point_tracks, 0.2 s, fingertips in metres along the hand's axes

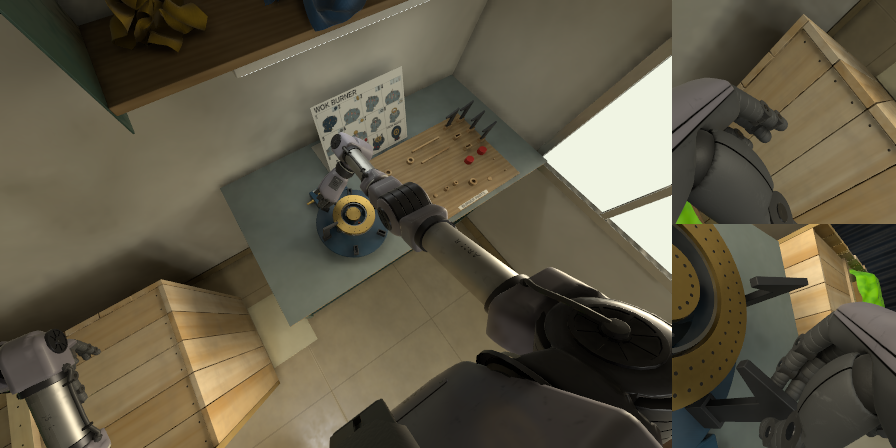R -40 -93 902, -42 18 89, -37 86 -35, 22, tips 15 28 124, 22 65 125, 5 65 126, -11 40 66, -27 38 59. L -577 346 564, 10 83 55, 56 41 -72, 96, tips 15 12 123, 26 -105 124, 5 -106 125, -16 -106 122, -40 -102 103. Base. Camera 944, 0 -36 -93
0: (338.3, 188.0, 0.795)
1: (326.3, 193.2, 0.909)
2: (321.9, 202.6, 0.894)
3 thumb: (0.015, 0.028, 0.124)
4 index: (0.022, 0.065, 0.125)
5 middle: (0.005, 0.065, 0.126)
6 ring: (-0.011, 0.040, 0.066)
7 little: (-0.027, 0.038, 0.059)
10: (45.9, 344.1, 0.498)
11: (80.2, 396.0, 0.523)
12: (89.3, 352.8, 0.606)
13 thumb: (0.015, 0.012, 0.123)
14 index: (0.026, -0.105, 0.124)
15 middle: (0.005, -0.106, 0.125)
16 ring: (-0.016, -0.106, 0.122)
17 little: (-0.040, -0.102, 0.103)
base: (0.000, 0.000, 0.000)

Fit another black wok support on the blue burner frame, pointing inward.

4 index: (0.022, 0.066, 0.125)
